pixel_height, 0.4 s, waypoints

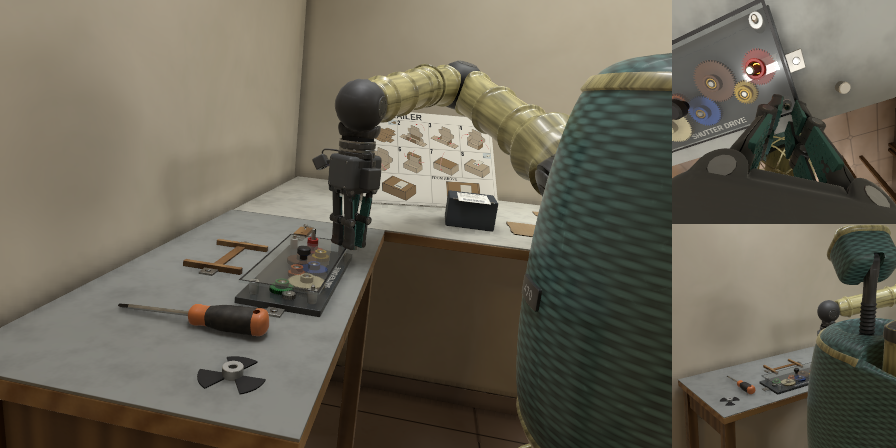R 45 242 862, 1 100 1, 74 -1 67, 15. Base. Camera 293, 2 25 97, 100 -9 0

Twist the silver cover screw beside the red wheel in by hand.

R350235049500407500500
